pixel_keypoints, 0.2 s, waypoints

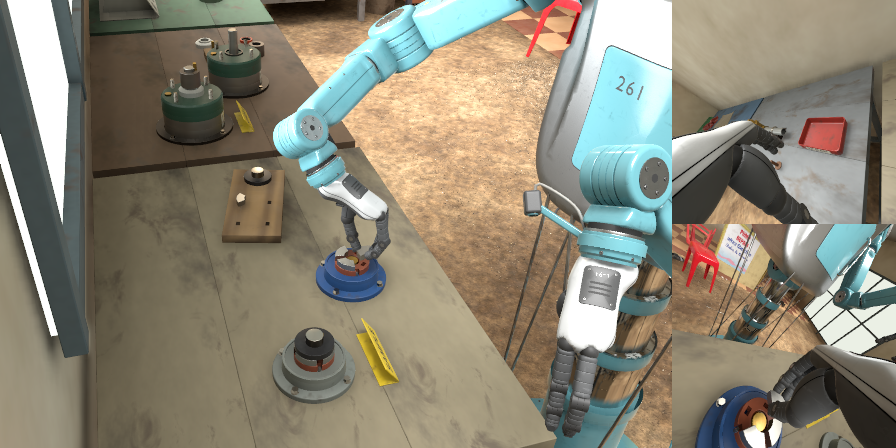R 48 39 1131, 2 83 56, 89 24 -40, 12, tips 15 33 125, 21 60 126, 5 59 125. L 241 165 714, -3 82 58, 32 -54 78, 96, tips 15 12 123, 21 -106 124, 4 -106 125. Base. Camera 760, 3 -82 -58

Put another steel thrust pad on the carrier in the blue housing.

R529442500522531498533535503t500506499i500496499m500498499 L751602500
